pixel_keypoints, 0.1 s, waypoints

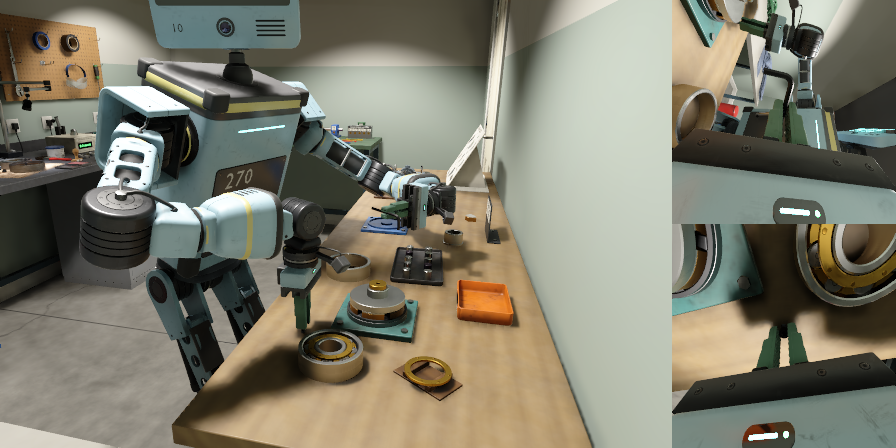R -65 189 908, 0 96 29, -24 29 -93, 12. L 124 -28 1118, -78 18 -59, 1 -95 -30, 6. Base. Camera 478, 0 -96 -30

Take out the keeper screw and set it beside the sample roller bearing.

R465558501470634508463651493 L583470500550476501550487499 B500500500
